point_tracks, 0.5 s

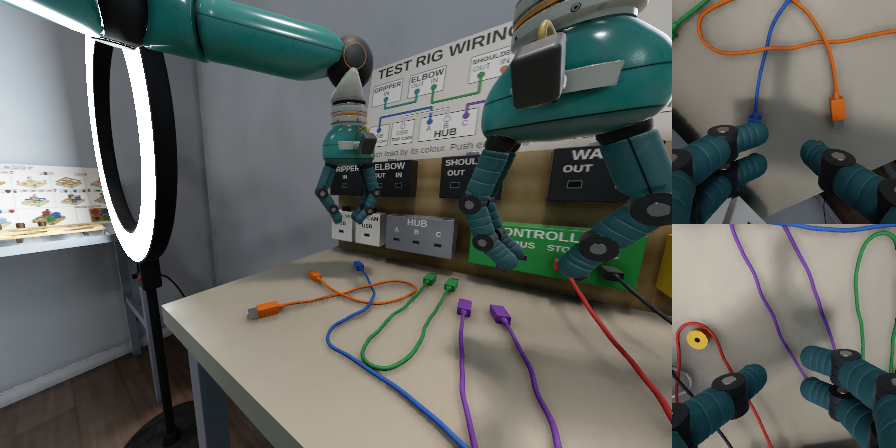R 163 23 180, 9 97 24, -67 -12 73, 21, tips 0 -20 145, 12 19 147, -12 18 147. L 21 -18 406, 0 96 27, -96 7 -26, 21, tips 0 20 145, 12 -18 146, -12 -18 146. Base. Head 23 9. Camera 171, 0 -99 -16
0: (560.8, 85.3, 0.151)
1: (575.4, 257.7, 0.165)
2: (506.4, 246.8, 0.195)
3: (0.000, -0.020, 0.145)
4: (0.012, 0.019, 0.147)
5: (-0.012, 0.018, 0.147)
10: (347.6, 143.3, 0.374)
11: (336.0, 214.1, 0.401)
12: (357.3, 212.6, 0.411)
13: (0.000, 0.020, 0.145)
14: (0.012, -0.018, 0.146)
15: (-0.012, -0.018, 0.146)
base: (0.000, 0.000, 0.000)
head: (0.401, 0.161)

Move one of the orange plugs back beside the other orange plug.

0: (512.2, 86.3, 0.154)
1: (531.7, 256.4, 0.166)
2: (469.8, 245.3, 0.198)
10: (331.6, 144.4, 0.387)
11: (320.3, 212.9, 0.412)
12: (340.7, 211.6, 0.426)
13: (0.000, 0.019, 0.146)
14: (0.012, -0.018, 0.147)
15: (-0.012, -0.019, 0.146)
head: (0.400, 0.161)
